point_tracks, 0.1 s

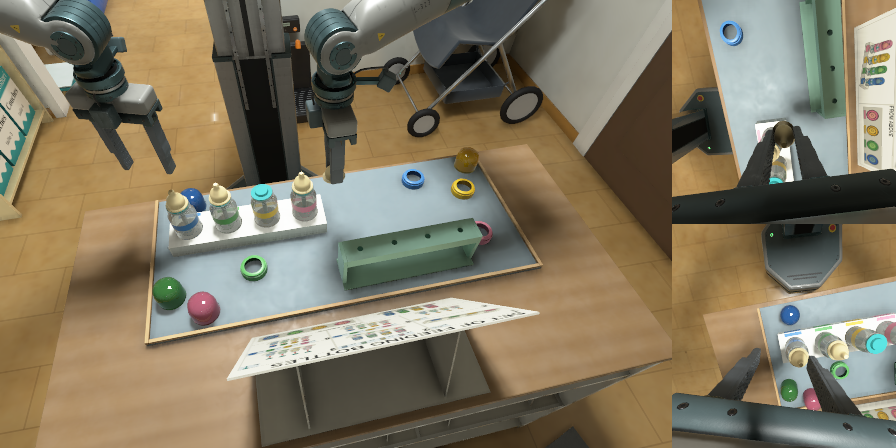R -364 -117 757, 0 59 81, 99 10 -7, 76. L -3 -106 767, 0 59 80, 22 78 -58, 31. Base. Camera 764, 1 -59 -80
0: (119.7, 111.8, 0.660)
1: (123.4, 160.4, 0.760)
2: (170.7, 165.0, 0.754)
10: (333.2, 119.7, 0.670)
11: (336.2, 178.3, 0.752)
12: (330.6, 160.1, 0.781)
base: (0.000, 0.000, 0.000)

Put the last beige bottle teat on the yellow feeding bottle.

0: (119.8, 111.7, 0.660)
1: (123.4, 160.3, 0.760)
2: (170.7, 164.9, 0.753)
10: (284.9, 116.6, 0.671)
11: (293.2, 175.3, 0.754)
12: (289.1, 157.6, 0.782)
